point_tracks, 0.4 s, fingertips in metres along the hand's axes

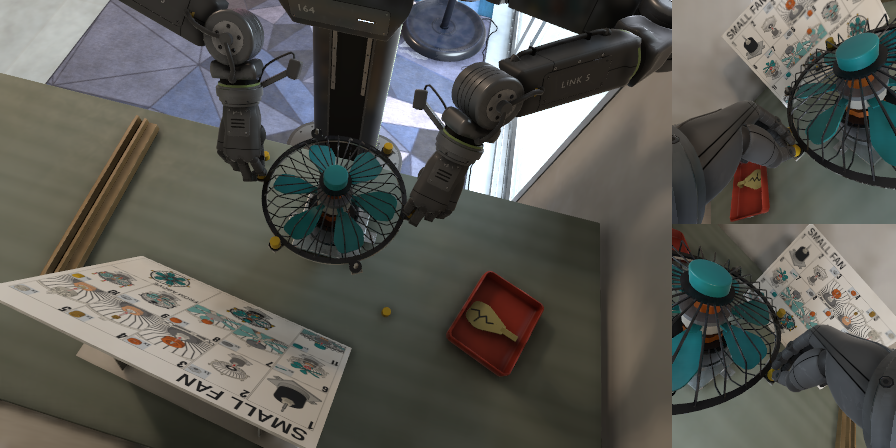R -126 -92 673, 4 41 91, -10 91 -40, 0, tips 13 33 104, 20 44 105, 5 48 105, -8 35 51, -18 33 47. L 124 -25 652, -8 37 92, 44 -82 37, 1, tips 13 -33 104, 19 -44 104, 5 -48 106, -8 -34 51, -18 -33 46. Base. Camera 732, 4 -42 -90
0: (240.1, 120.4, 0.564)
1: (259.5, 161.7, 0.677)
2: (257.4, 172.3, 0.669)
3 thumb: (0.013, 0.033, 0.104)
4 index: (0.020, 0.044, 0.105)
5 middle: (0.005, 0.048, 0.105)
6 ring: (-0.008, 0.035, 0.051)
7 little: (-0.018, 0.033, 0.047)
10: (436.5, 170.1, 0.542)
11: (415.3, 202.1, 0.656)
12: (410.5, 212.6, 0.648)
13 thumb: (0.013, -0.033, 0.104)
14 index: (0.019, -0.044, 0.104)
15 middle: (0.005, -0.048, 0.106)
16 ring: (-0.008, -0.034, 0.051)
17 little: (-0.018, -0.033, 0.046)
base: (0.000, 0.000, 0.000)

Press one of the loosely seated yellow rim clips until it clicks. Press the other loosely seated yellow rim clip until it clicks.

0: (241.2, 126.3, 0.574)
1: (260.0, 165.6, 0.688)
2: (258.0, 175.9, 0.680)
3 thumb: (0.015, 0.048, 0.097)
4 index: (0.018, 0.038, 0.102)
5 middle: (0.005, 0.038, 0.101)
6 ring: (-0.008, 0.035, 0.050)
7 little: (-0.018, 0.034, 0.044)
10: (434.5, 174.9, 0.552)
11: (414.1, 205.2, 0.666)
12: (409.5, 215.2, 0.659)
13 thumb: (0.014, -0.049, 0.097)
14 index: (0.018, -0.038, 0.102)
15 middle: (0.005, -0.038, 0.101)
16 ring: (-0.008, -0.035, 0.050)
17 little: (-0.018, -0.034, 0.045)
